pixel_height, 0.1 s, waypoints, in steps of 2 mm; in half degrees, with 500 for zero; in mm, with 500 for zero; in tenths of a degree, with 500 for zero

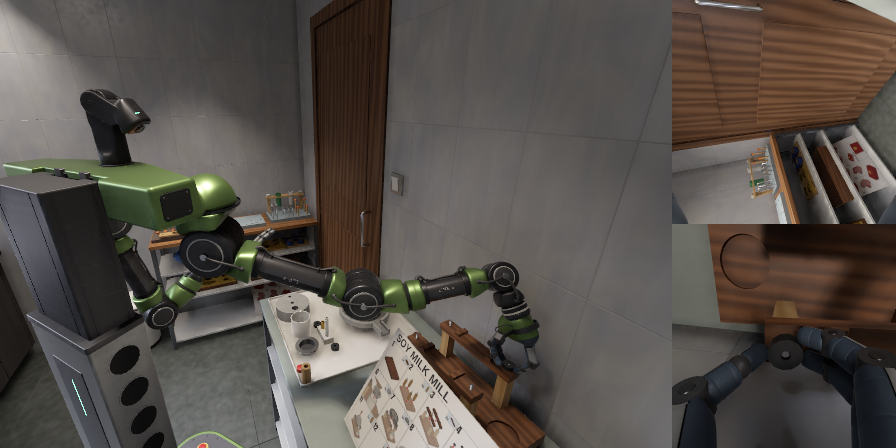R 441 632 628, 0 100 0, -57 0 82, 25, tips 0 -22 144, 12 19 146, -12 21 146. L -303 614 1257, 66 33 67, -26 94 -20, 126, tips 0 103 127, 12 -102 129, -12 -102 129. Base. Camera 805, 0 36 93, 100 1 0

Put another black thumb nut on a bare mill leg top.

R508363087500435499499t500501500i500500500m500500500 L268252096500500500500t500500500i500500500m500500500 B500501500
